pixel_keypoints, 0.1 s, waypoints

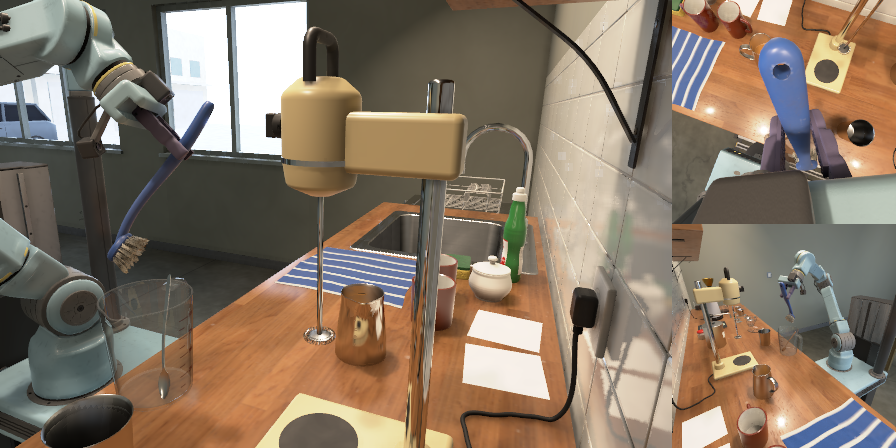R -204 -98 578, 67 72 18, 12 14 -98, 24. Camera 396, 2 -97 -26

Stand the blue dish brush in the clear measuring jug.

R279282502349388481346387522
